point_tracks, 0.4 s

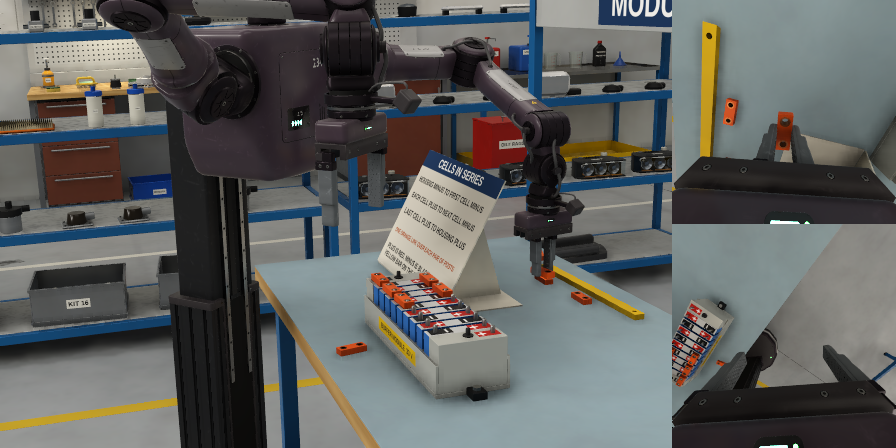R 24 -23 1212, 3 97 24, -52 22 -82, 110. L 418 91 1845, 3 97 24, -90 14 -41, 19. Base. Camera 638, -3 -97 -24
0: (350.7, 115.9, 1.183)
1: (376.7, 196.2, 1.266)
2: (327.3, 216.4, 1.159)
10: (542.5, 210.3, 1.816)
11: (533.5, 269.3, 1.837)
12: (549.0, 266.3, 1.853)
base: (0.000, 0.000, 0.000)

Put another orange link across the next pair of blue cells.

0: (350.3, 116.6, 1.183)
1: (376.3, 196.9, 1.266)
2: (326.9, 217.2, 1.158)
10: (519.1, 213.3, 1.720)
11: (513.6, 274.6, 1.746)
12: (522.6, 273.2, 1.753)
